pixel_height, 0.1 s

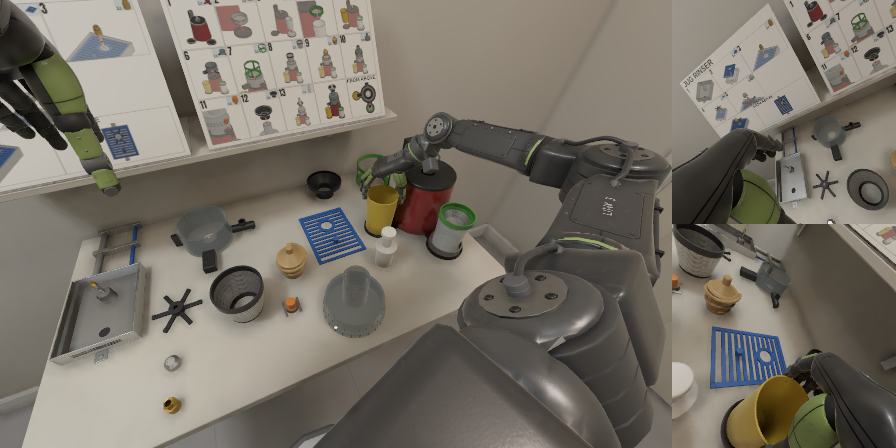R 126 478 566, 0 100 0, -97 0 26, 79, tips 15 1 124, 21 94 125, 4 95 125, -13 90 122, -28 91 108. L -244 151 243, 0 100 0, 64 0 -77, 96, tips 15 12 123, 21 -106 124, 4 -106 125, -13 -107 122, -28 -104 102. Base. Head -40 46. Camera 605, 0 72 70, 100 0 0

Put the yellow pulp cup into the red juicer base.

R382196127500500500504t500497500i500503500m500503500r500503500l500502500 L095155455500500500500 B500500500
